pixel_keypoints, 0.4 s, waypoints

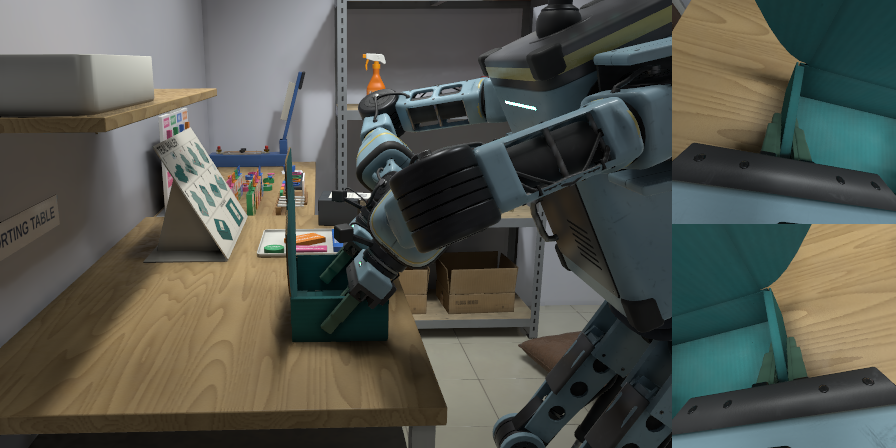R -17 99 1249, -65 74 17, -1 -23 97, 10. L -10 158 1027, -63 76 17, -4 -25 97, 10. Base. Camera 439, -1 -97 -25

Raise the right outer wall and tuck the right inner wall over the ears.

R530522504490592506490586502 L541571501493646498492656503 B500500500
